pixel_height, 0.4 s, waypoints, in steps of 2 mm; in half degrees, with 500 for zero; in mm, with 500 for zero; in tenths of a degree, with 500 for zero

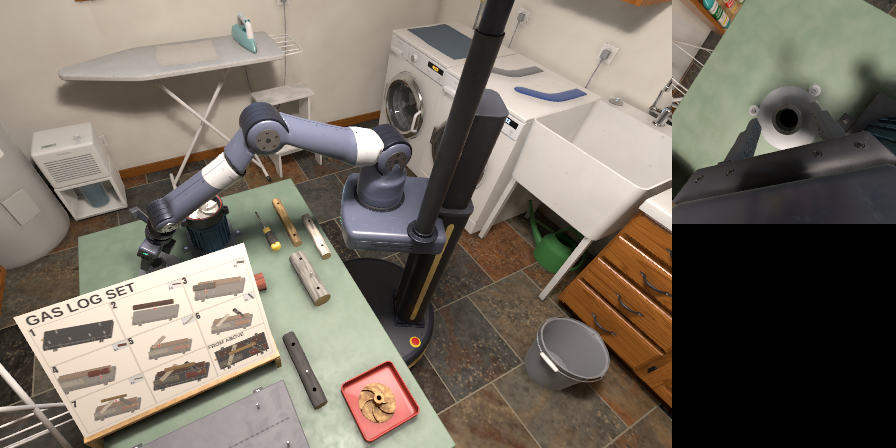R -502 864 642, -45 89 9, 20 0 98, 72. Base. Camera 1724, 3 74 68, 100 -5 0

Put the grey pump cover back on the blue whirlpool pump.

R157265405500500500494
